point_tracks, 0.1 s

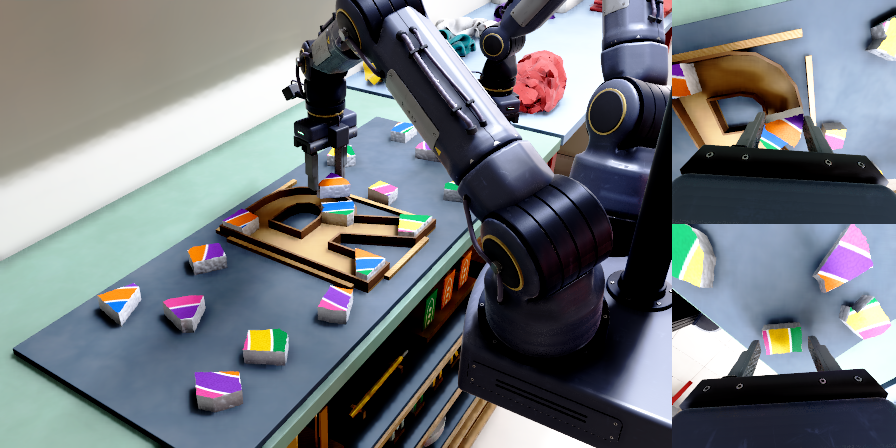R 316 -158 1436, 1 85 53, -31 -50 81, 68. L -18 -86 1283, 1 85 53, 75 -35 56, 54. Base. Camera 675, -1 -85 -52
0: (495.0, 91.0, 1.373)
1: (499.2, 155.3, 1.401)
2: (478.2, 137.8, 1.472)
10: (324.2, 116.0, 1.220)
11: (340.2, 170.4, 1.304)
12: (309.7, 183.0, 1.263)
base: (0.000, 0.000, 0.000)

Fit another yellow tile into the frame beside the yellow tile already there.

0: (494.9, 92.0, 1.374)
1: (499.0, 156.2, 1.401)
2: (478.0, 138.6, 1.473)
10: (324.5, 117.3, 1.222)
11: (339.2, 172.3, 1.304)
12: (310.7, 183.8, 1.265)
